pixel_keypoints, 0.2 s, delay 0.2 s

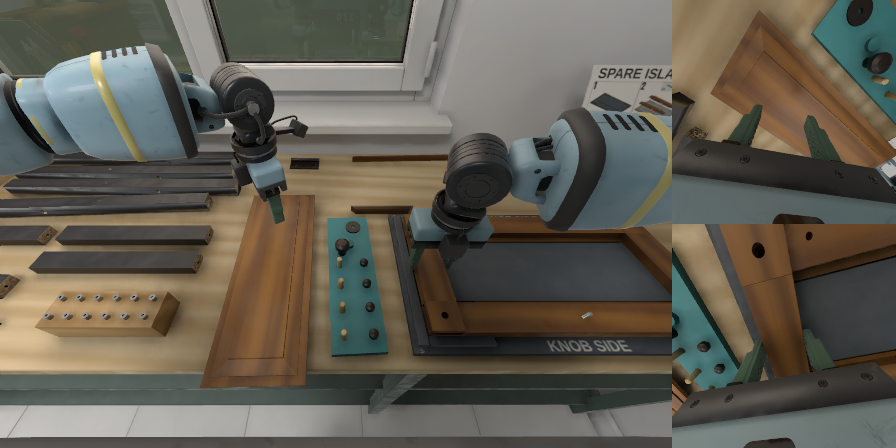R 175 70 471, 0 66 75, 100 0 0, 51. L -127 -37 503, 1 66 75, 48 66 -58, 60. Base. Head 0 49. Camera 445, 0 -66 -75

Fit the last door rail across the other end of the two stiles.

R612492505574556504607556504 L421393500
